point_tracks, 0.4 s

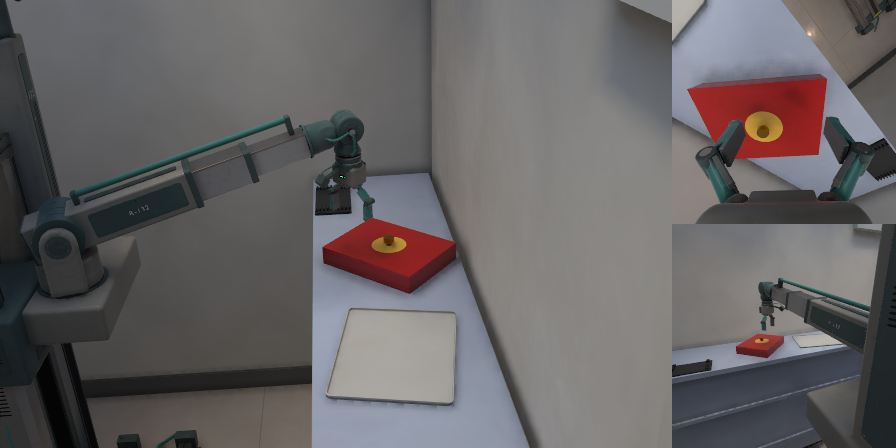R 39 -25 1837, 6 90 43, -74 -25 62, 96. Base. Camera 938, -6 -90 -44
0: (348.0, 168.2, 1.785)
1: (368.3, 218.7, 1.801)
2: (333.3, 207.4, 1.873)
base: (0.000, 0.000, 0.000)

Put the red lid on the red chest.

0: (342.7, 168.7, 1.781)
1: (363.0, 219.3, 1.797)
2: (328.0, 207.9, 1.869)
